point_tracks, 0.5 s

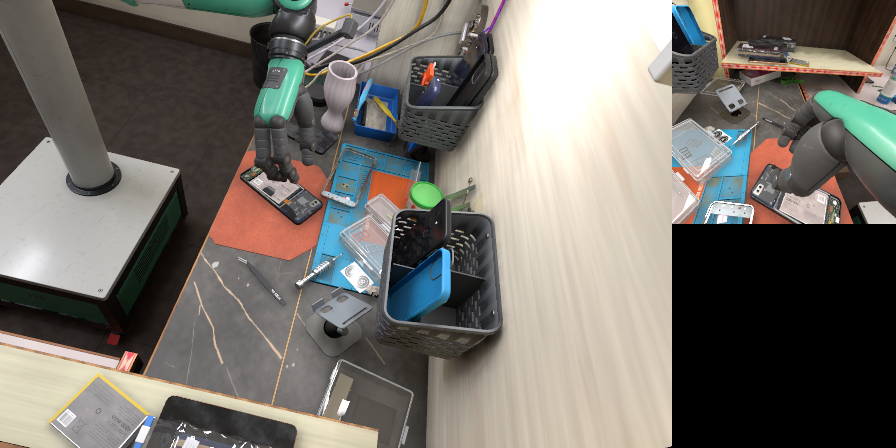R -66 -102 712, 18 79 58, -49 58 -65, 36, tips 22 30 153, 30 86 155, 6 86 154. Camera 617, 17 -60 -78
0: (278.2, 95.5, 0.642)
1: (305.3, 155.6, 0.730)
2: (287.5, 171.6, 0.694)
3: (0.022, 0.030, 0.153)
4: (0.030, 0.086, 0.155)
5: (0.006, 0.086, 0.154)

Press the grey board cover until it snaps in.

0: (287.8, 131.7, 0.689)
1: (309.3, 187.3, 0.769)
2: (298.9, 197.4, 0.747)
3: (0.023, 0.047, 0.149)
4: (0.030, 0.072, 0.152)
5: (0.006, 0.078, 0.153)
